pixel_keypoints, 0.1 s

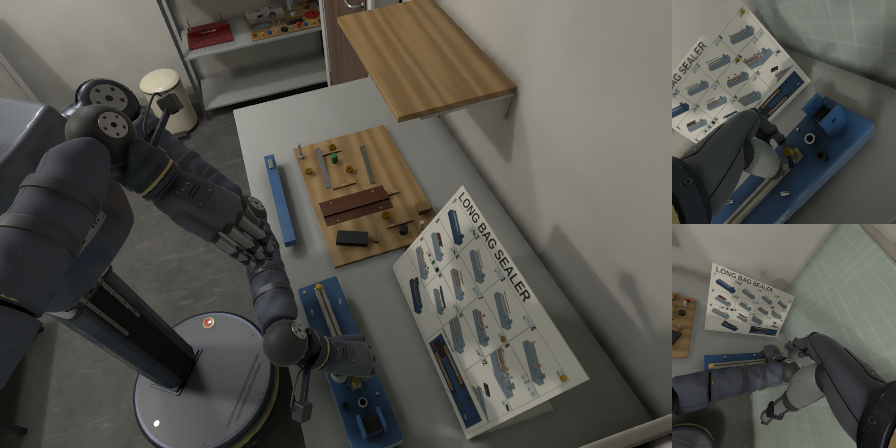R -153 23 614, 8 59 80, 95 20 -24, 96, tips 15 -12 123, 21 106 124, 4 106 125, -13 107 122, -28 104 102. L 39 305 803, 8 59 80, -99 12 1, 3, tips 16 -32 124, 16 -55 125, 7 -45 63, -10 -43 56, -22 -42 51. Camera 931, -8 -59 -80

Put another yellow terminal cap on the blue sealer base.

R372442501 L516702506515731505524729505t502489497i502509497m500500500r500500500l500500500
